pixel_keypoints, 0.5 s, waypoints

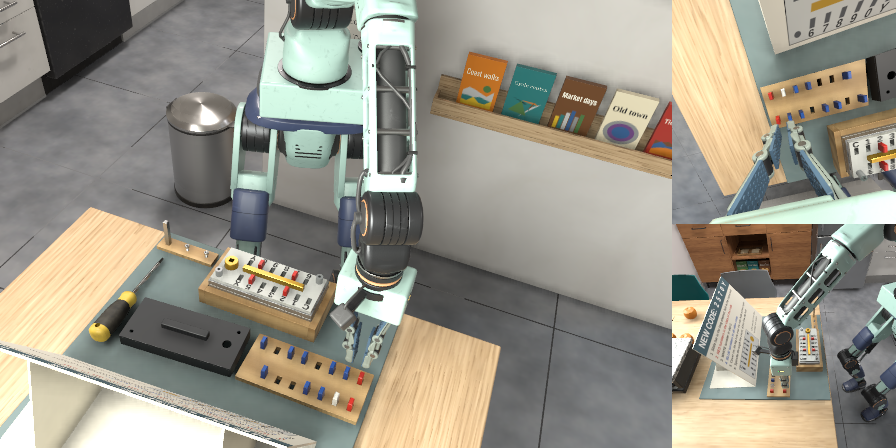R 38 194 942, -10 72 69, -94 -30 18, 13. Base. Camera 864, 9 -73 -68

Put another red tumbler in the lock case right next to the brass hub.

R536646526535723522516712522
